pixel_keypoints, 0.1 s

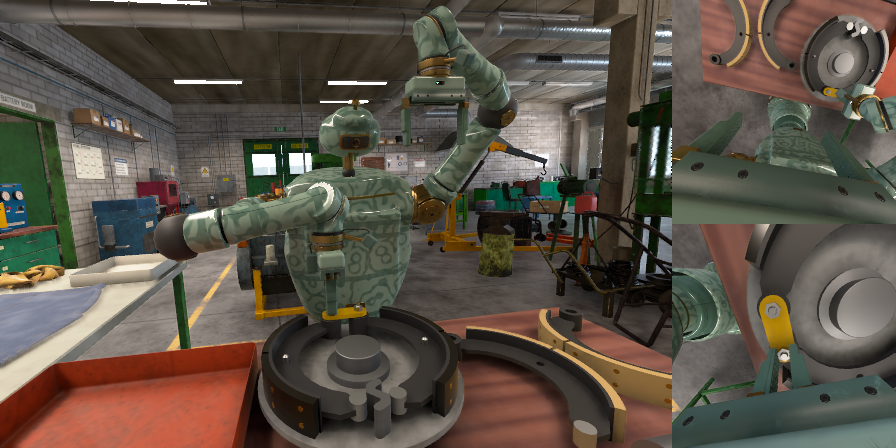R -11 168 631, 5 99 13, 16 12 -98, 16. L 208 -178 648, 4 99 14, -99 6 -14, 110. Base. Camera 358, -4 -99 -14

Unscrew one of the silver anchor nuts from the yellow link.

R491537499491621485496624515 L597284498 B500500500
